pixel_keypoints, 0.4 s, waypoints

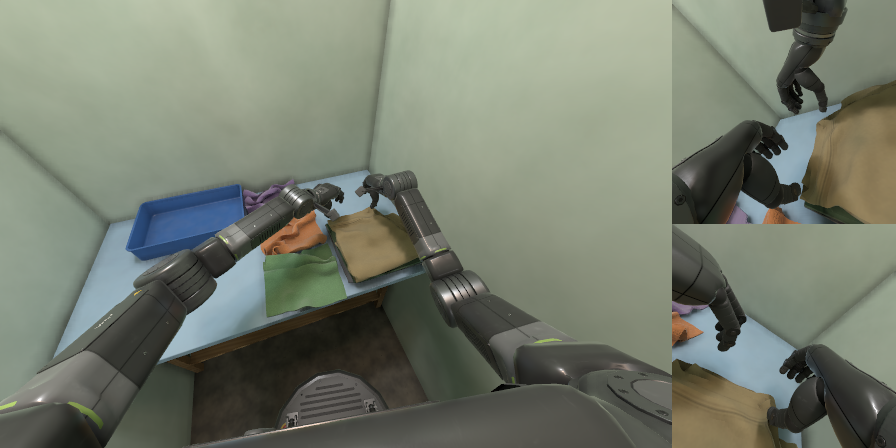R 122 -94 815, -5 49 87, -23 -85 47, 52, tips 15 13 124, 21 80 126, 4 80 125, -12 80 122, -28 83 110. L -5 -57 782, 18 41 89, -50 82 -28, 51, tips 15 -14 124, 21 -80 125, 4 -80 125, -12 -80 121, -28 -83 109. Base. Head -8 48. Camera 670, 0 -67 -75

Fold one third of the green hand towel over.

R539426498535473495529445501t500500500i500500500m500500500r500500500l500500500 L490446496491487495504460499t500499500i500500500m500501500r500500500l500500500 B500500500
